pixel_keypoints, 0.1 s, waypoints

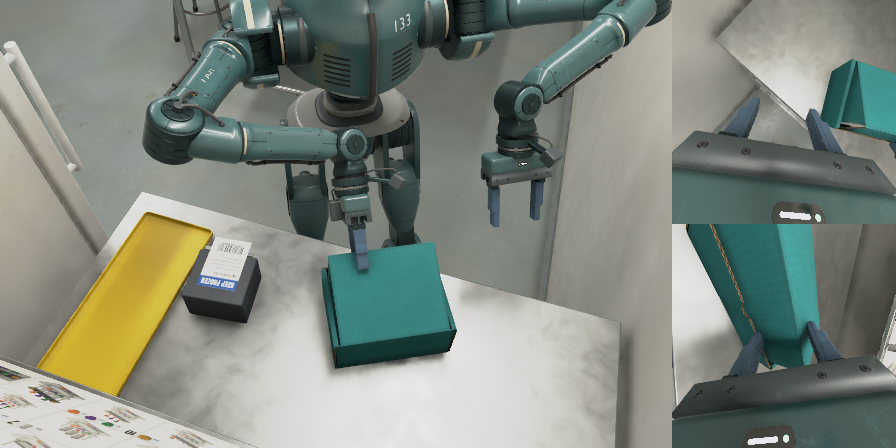R 44 63 1038, 12 98 15, 10 14 -98, 61. L 323 -15 1020, 10 91 41, -98 16 -11, 66. Base. Camera 1005, -1 -60 -80

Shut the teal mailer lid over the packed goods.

R514454508519543509526557501 L677392500654492500698481500
